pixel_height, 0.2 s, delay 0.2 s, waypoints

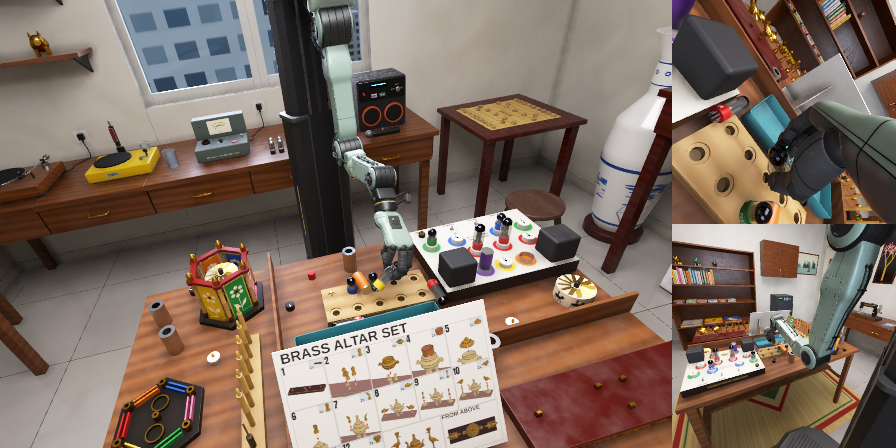R 87 702 773, -25 95 -19, 38 -8 -92, 32, tips 20 28 148, 31 77 150, 8 81 150, -13 51 68. Base. Camera 818, -6 56 82, 99 10 0

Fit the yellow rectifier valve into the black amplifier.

R393270119515500468486t502518496i499490497m500492497r500500500 B500500500
